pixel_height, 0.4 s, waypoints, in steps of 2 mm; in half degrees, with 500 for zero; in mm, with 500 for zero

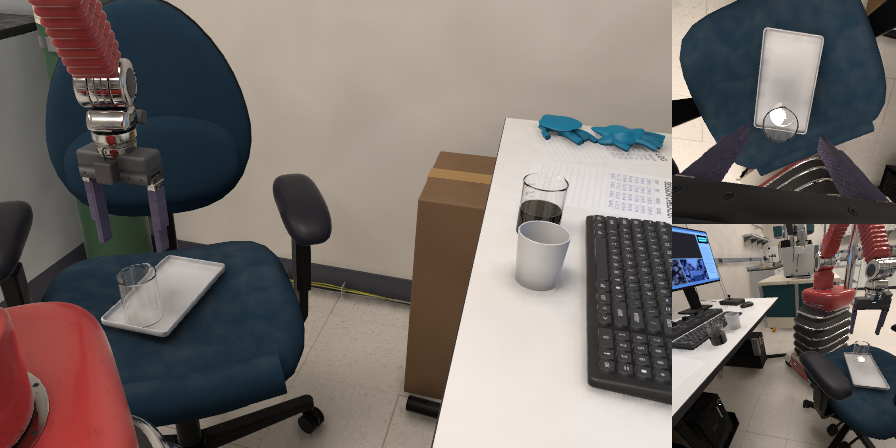R -350 524 926, 1 100 -1, 95 -1 -30, 104. Camera 1247, 0 47 88, 100 -1 0

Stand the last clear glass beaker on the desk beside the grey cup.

R137282314500499501500
